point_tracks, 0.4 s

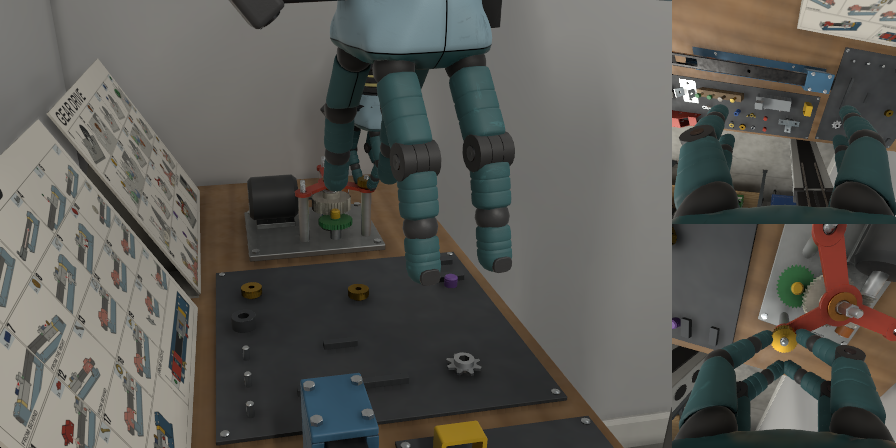R 61 -74 1016, 1 92 39, -51 -33 79, 20, tips 18 -18 130, 19 18 131, -19 5 126, -19 -5 126. L 38 -12 361, 2 92 39, -31 -37 88, 112, tips 19 66 131, 19 -66 131, -19 -66 131, -19 66 131. Base. Camera 1286, -2 -92 -39
0: (375.1, 99.4, 0.969)
1: (381.1, 179.2, 1.000)
2: (367.0, 172.2, 1.032)
3: (0.018, -0.018, 0.130)
4: (0.019, 0.018, 0.131)
5: (-0.019, 0.005, 0.126)
6: (-0.019, -0.005, 0.126)
10: (408.1, -29.9, 0.314)
11: (362.0, 166.9, 0.419)
12: (458.8, 249.0, 0.303)
13: (0.019, 0.066, 0.131)
14: (0.019, -0.066, 0.131)
15: (-0.019, -0.066, 0.131)
16: (-0.019, 0.066, 0.131)
base: (0.000, 0.000, 0.000)

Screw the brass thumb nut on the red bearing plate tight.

0: (377.0, 99.0, 0.970)
1: (380.0, 177.4, 1.007)
2: (371.9, 172.9, 1.028)
3: (0.019, 0.012, 0.115)
4: (0.019, -0.026, 0.099)
5: (-0.019, -0.024, 0.104)
6: (-0.019, 0.024, 0.104)
10: (409.8, -30.8, 0.314)
11: (363.2, 166.2, 0.419)
12: (460.3, 247.9, 0.303)
